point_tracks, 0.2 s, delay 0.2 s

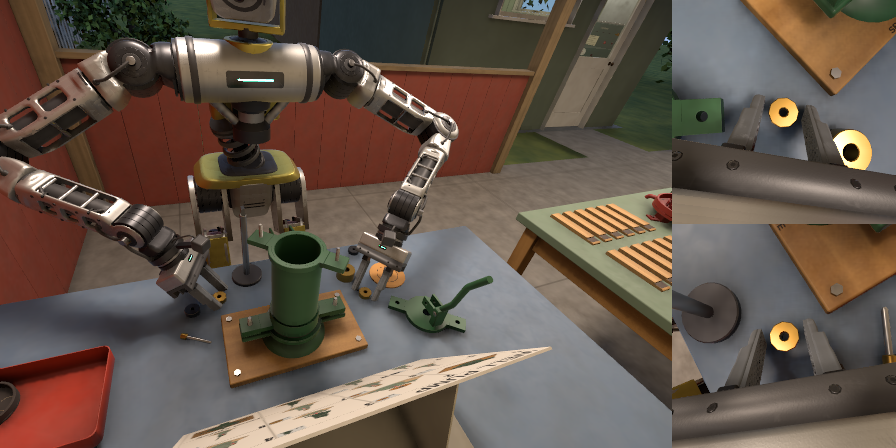R -248 149 693, 48 70 53, 3 59 -81, 40. L 68 150 751, -40 91 7, -83 -40 40, 40. Base. Camera 570, 11 -80 -58
0: (174.7, 257.3, 0.629)
1: (220.4, 283.7, 0.717)
2: (212.9, 305.6, 0.668)
10: (386.9, 241.2, 0.742)
11: (353.7, 283.0, 0.763)
12: (376.6, 295.6, 0.739)
base: (0.000, 0.000, 0.000)

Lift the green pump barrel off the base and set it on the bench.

0: (168.1, 233.2, 0.595)
1: (216.3, 265.3, 0.682)
2: (206.8, 287.0, 0.633)
10: (395.6, 226.8, 0.718)
11: (360.5, 269.5, 0.741)
12: (383.7, 282.7, 0.715)
